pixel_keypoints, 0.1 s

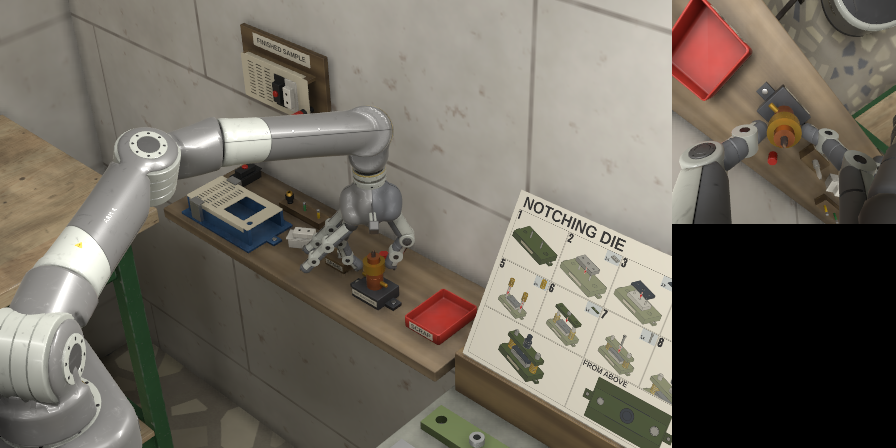R 71 66 2089, 6 81 58, -100 4 5, 39, tips 0 -32 176, 30 124 157, 0 31 179, -30 122 159. Base. Camera 1350, -6 -81 -58

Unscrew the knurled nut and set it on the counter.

R534472500547550500526552500t500514495i500494505m500478492r500497502 B500500500
